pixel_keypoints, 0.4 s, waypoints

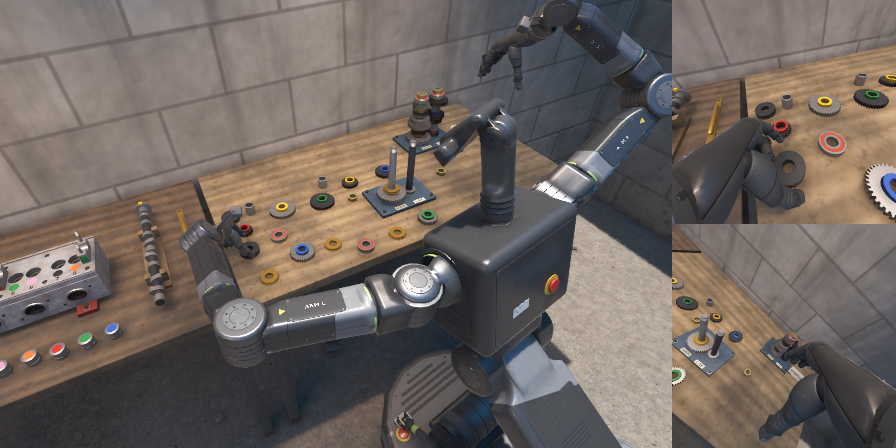R 436 -386 1077, 5 74 67, -58 -53 63, 96, tips 15 -12 123, 21 106 124, 4 106 125, -13 107 122, -28 104 102. L -255 56 1155, 49 48 73, 43 59 -68, 53, tips 15 0 124, 15 -93 125, 6 -44 75, -10 -40 66, -21 -39 60. Base. Camera 842, -5 -74 -67

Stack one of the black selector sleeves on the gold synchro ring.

R672211500 L382505512414545515409524508t500493501i500506501m500500499r500500499l500500499 B500500500
